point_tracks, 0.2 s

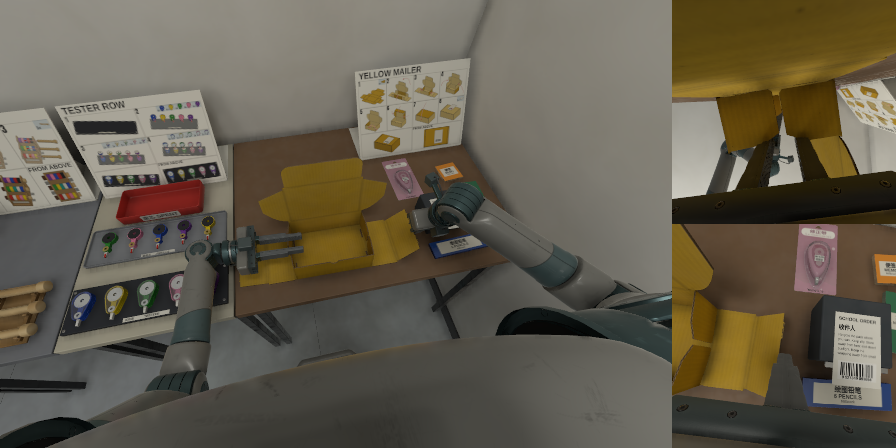R 242 14 807, -4 21 98, 98 -16 8, 0. L -107 54 773, 98 -13 17, -20 -84 51, 32. Base. Head -12 58. Camera 764, 0 -53 -85
0: (432.0, 218.6, 0.690)
1: (412.9, 228.4, 0.806)
2: (419.4, 227.3, 0.808)
10: (254.3, 247.9, 0.753)
11: (296.3, 234.2, 0.787)
12: (298.6, 250.0, 0.760)
base: (0.000, 0.000, 0.000)
head: (-0.210, 1.013)

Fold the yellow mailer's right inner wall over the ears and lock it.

0: (427.1, 217.8, 0.683)
1: (408.0, 227.8, 0.799)
2: (414.5, 226.8, 0.801)
10: (255.3, 249.5, 0.760)
11: (296.9, 235.8, 0.795)
12: (299.2, 252.2, 0.767)
